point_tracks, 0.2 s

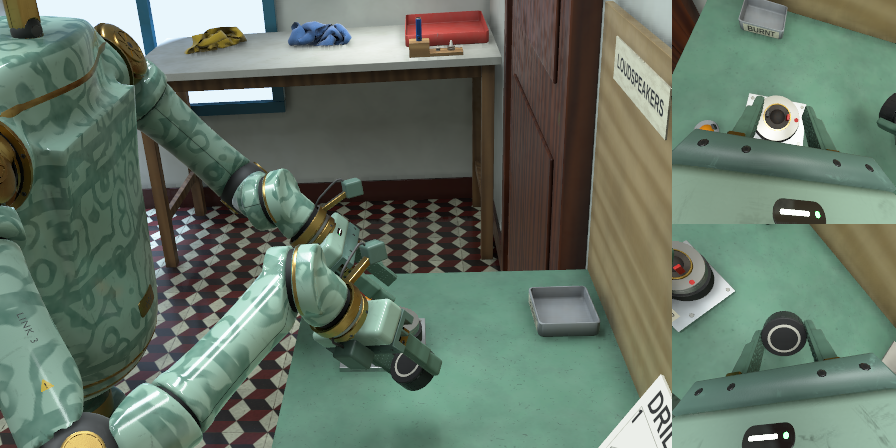R 93 173 997, 66 54 53, 69 -14 -71, 55. L 72 92 1170, 77 60 20, -10 43 -90, 54. Base. Camera 1490, -7 -90 -43
0: (347.4, 317.4, 0.934)
1: (388.2, 363.8, 1.024)
2: (434.0, 362.9, 0.971)
10: (320.6, 236.6, 1.146)
11: (383.6, 299.5, 1.136)
12: (386.0, 273.9, 1.203)
base: (0.000, 0.000, 0.000)

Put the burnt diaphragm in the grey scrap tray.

0: (347.3, 317.6, 0.934)
1: (391.0, 363.9, 1.021)
2: (430.7, 363.1, 0.974)
10: (321.0, 237.9, 1.146)
11: (383.8, 300.9, 1.137)
12: (386.4, 275.3, 1.203)
